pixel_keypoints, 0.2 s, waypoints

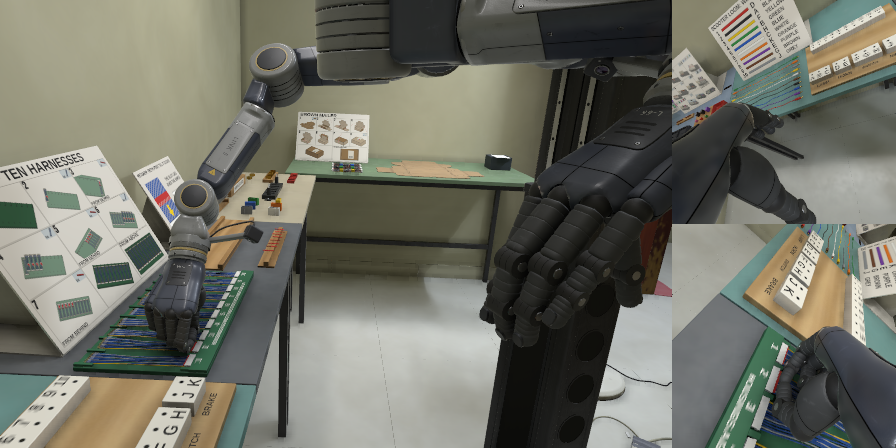R -234 197 730, -5 96 29, -4 28 -96, 0, tips 17 40 106, 19 51 108, 7 43 67, -10 42 60, -22 41 54. L 163 54 324, -4 96 28, 94 -6 33, 96, tips 15 12 123, 21 -106 124, 4 -106 125, -13 -107 122, -28 -104 102. Base. Camera 411, 4 -96 -28

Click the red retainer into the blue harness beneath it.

R347580498353679498349689498t500502499i500498499m500500501r500500500l500500500 L765354499
